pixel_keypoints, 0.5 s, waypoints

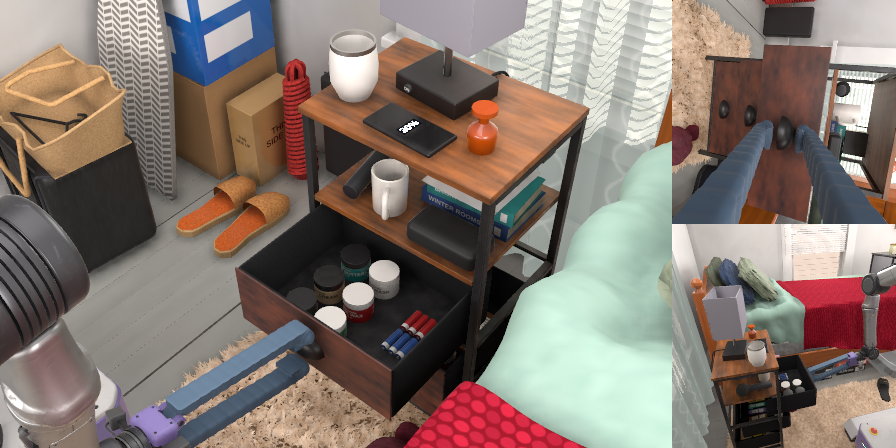R -70 212 1304, 65 -32 69, 13 -85 -51, 42. Camera 1102, -4 -74 -67

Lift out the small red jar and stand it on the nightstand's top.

R392730458438716471449656467
